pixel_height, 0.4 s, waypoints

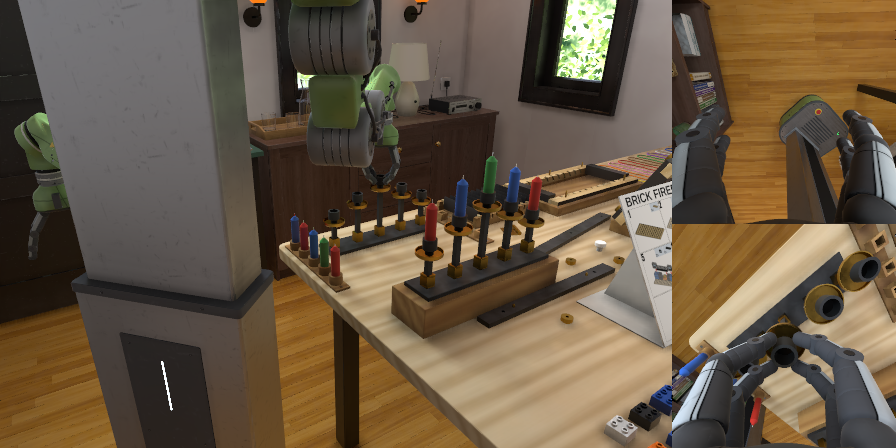R 115 412 1276, 0 100 0, 99 0 -13, 17, tips 19 -15 146, 18 18 146, -18 16 146, -18 -15 146. L -622 471 1004, 0 100 0, 89 0 46, 126, tips 18 74 147, 18 -74 147, -18 -74 147, -18 74 147. Base. Camera 599, -1 40 92, 100 2 0

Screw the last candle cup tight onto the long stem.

R379176187500514500487t500507500i500494500m500494500r500508500 L069243127 B500500500
